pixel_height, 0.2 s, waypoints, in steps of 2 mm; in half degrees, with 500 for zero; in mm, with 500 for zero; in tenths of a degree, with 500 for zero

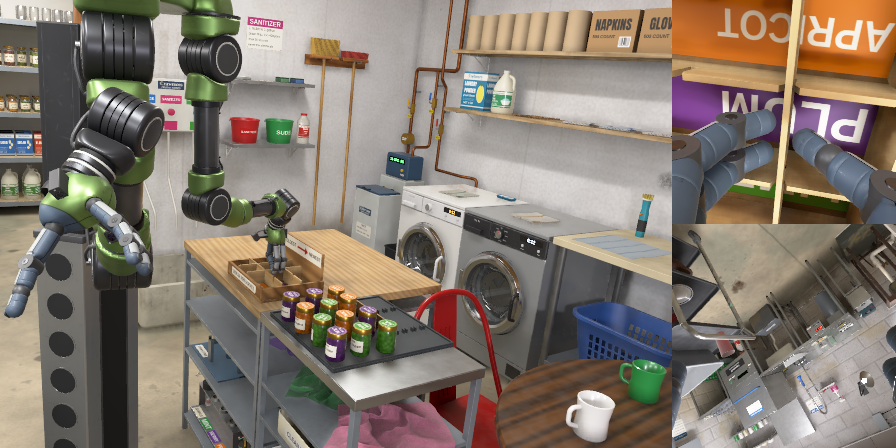R -265 245 607, 30 57 -76, 90 -43 4, 126, tips 0 -75 146, 12 74 147, -12 74 147. L -150 648 1845, 6 99 -12, -50 13 85, 11, tips 0 14 145, 12 -14 146, -12 -14 146. Base. Camera 1549, 2 25 97, 100 -8 0

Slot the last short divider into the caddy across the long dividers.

R076280652502500501500 L277257472501501500501t500501500i500500500m500500500 B500500500
